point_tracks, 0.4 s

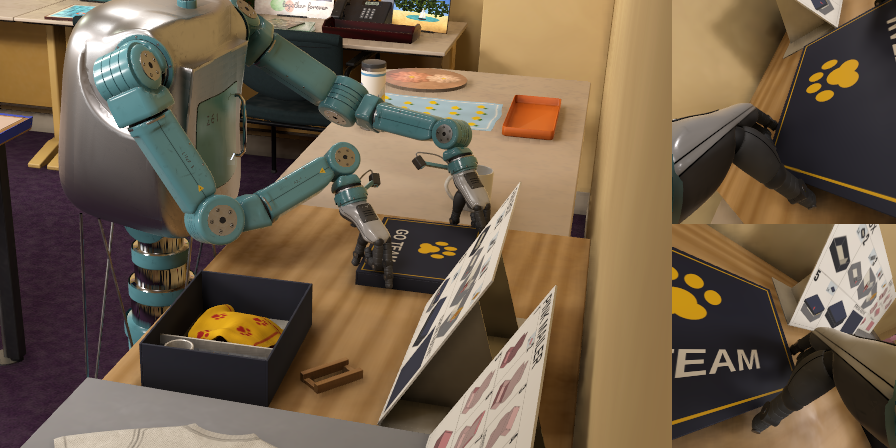R 71 93 2014, -2 92 38, 52 34 -78, 71, tips 15 -12 123, 15 105 124, 6 43 74. L 285 26 2196, -3 93 38, -53 -34 78, 72, tips 15 12 123, 15 -106 124, 6 -43 75. Base. Camera 865, 2 -93 -38
0: (373.7, 213.5, 1.968)
1: (358.7, 261.9, 2.050)
2: (384.4, 279.4, 1.979)
3: (0.015, -0.012, 0.123)
4: (0.015, 0.105, 0.124)
5: (0.006, 0.043, 0.074)
10: (473.5, 182.2, 2.150)
11: (455.7, 228.0, 2.232)
12: (482.8, 242.9, 2.160)
13: (0.015, 0.012, 0.123)
14: (0.015, -0.106, 0.124)
15: (0.006, -0.043, 0.075)
base: (0.000, 0.000, 0.000)

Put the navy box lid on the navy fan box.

0: (373.7, 213.4, 1.968)
1: (360.1, 262.7, 2.046)
2: (383.0, 278.4, 1.982)
3: (0.015, -0.005, 0.125)
4: (0.015, 0.102, 0.125)
10: (473.5, 182.2, 2.150)
11: (457.5, 229.0, 2.227)
12: (480.9, 241.9, 2.165)
13: (0.015, 0.002, 0.125)
14: (0.015, -0.100, 0.126)
15: (0.006, -0.043, 0.074)
